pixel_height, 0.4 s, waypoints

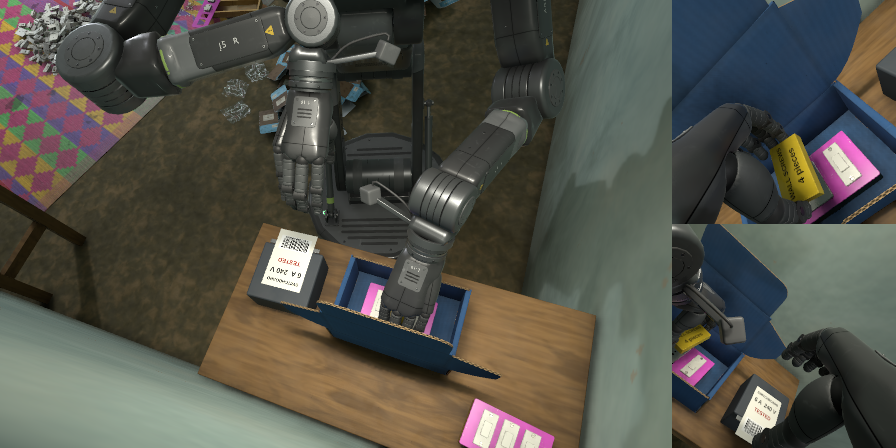R -99 593 345, -4 98 -20, -20 -21 -96, 85, tips 16 -3 125, 21 97 126, 4 97 125, -12 97 121, -27 94 107. L 11 748 194, 0 100 0, 46 0 89, 65, tips 15 -5 124, 21 -84 125, 4 -85 125, -12 -79 122, -28 -81 109. Base. Camera 865, -12 90 41, 99 13 0

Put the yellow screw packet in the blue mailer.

R321180272500500500501t500499500i500499500m500500500r500500500l499503499 L401302106500500500486t500487500i500508499m500504500r500500500l500500500 B499499500
